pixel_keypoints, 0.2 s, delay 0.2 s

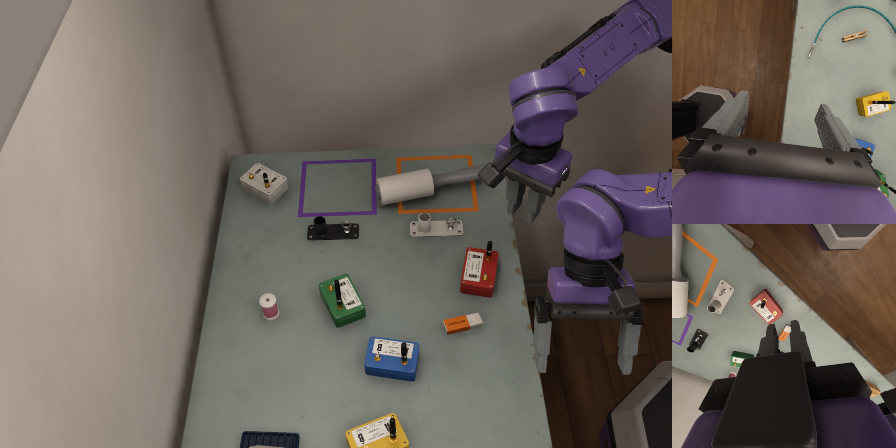R 283 -24 1074, 9 65 76, 76 45 -47, 20. L 318 176 921, 4 93 37, -99 0 11, 94. Base. Camera 1815, -8 -65 -76

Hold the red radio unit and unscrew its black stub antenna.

R687395517672467518684493513 L750542563684643566767685539 B500500500
